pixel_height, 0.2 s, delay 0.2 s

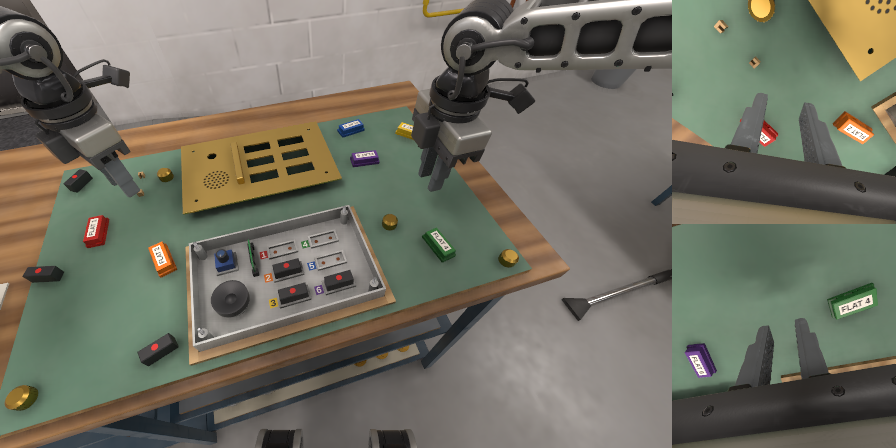R 152 358 362, 0 100 0, 30 0 -95, 23. L -340 362 353, 0 100 0, 81 0 -59, 33. Base. Head 0 53. Camera 447, 0 80 60, 100 0 0

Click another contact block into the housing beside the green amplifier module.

R430176089500500500500 L071161085500472500500 B500500500
